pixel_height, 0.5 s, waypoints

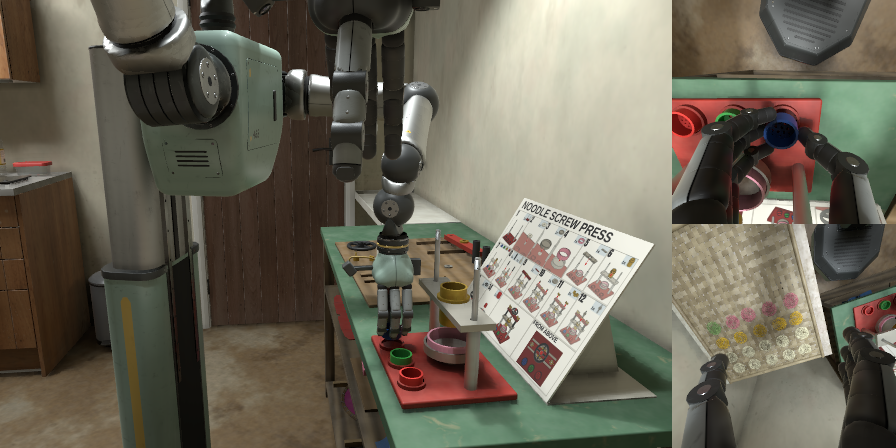R 18 29 397, 0 100 0, 15 0 99, 126, tips 0 -75 145, 23 74 147, 0 74 147, -23 74 147. L 105 409 910, -1 100 -4, -4 4 100, 35, tips 0 24 145, 23 -18 145, 0 -29 147, -23 -18 145. Base. Camera 469, 0 22 98, 100 1 0

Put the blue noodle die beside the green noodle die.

R359147440500500500500 L390330046490500501485t500493498i500499500m500512497r500499500 B500500500
